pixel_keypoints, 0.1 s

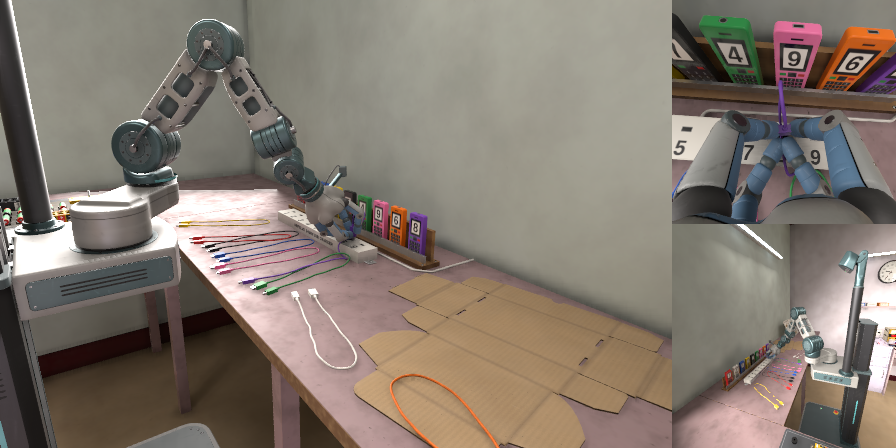R 34 22 1153, 54 60 59, 1 69 -72, 6, tips 0 -18 154, 21 0 155, 0 7 151, -10 0 152. Base. Camera 416, 1 -95 -30

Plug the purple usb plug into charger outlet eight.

R487471502511511499511519504t499529481i457495467m500468471r535500469 B500500500
